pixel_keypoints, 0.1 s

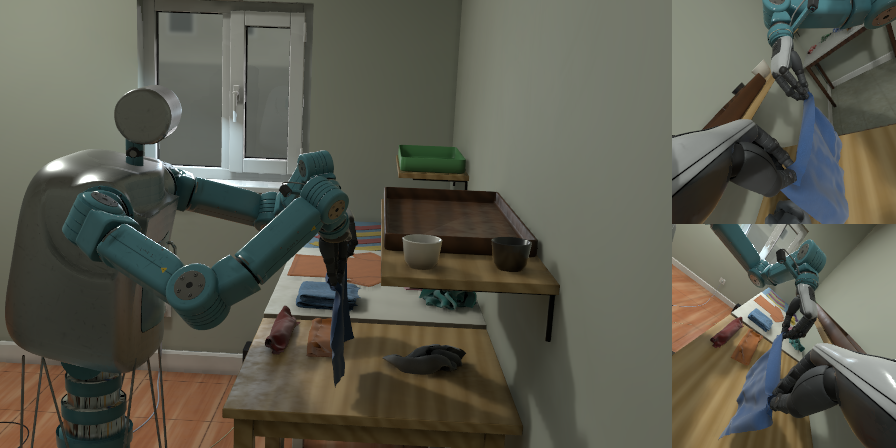R -3 105 1647, 0 94 34, 30 -32 90, 0, tips 14 39 125, 18 51 126, 6 50 127. L 8 68 1828, 4 99 10, -57 -6 82, 0, tips 15 -42 123, 20 -56 125, 4 -52 123. Base. Camera 710, 4 -98 -21

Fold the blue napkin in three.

R507496500506584500509577500t504525490i501485494m499489494 L508467500508547499513548499t502484493i500514495m500503498
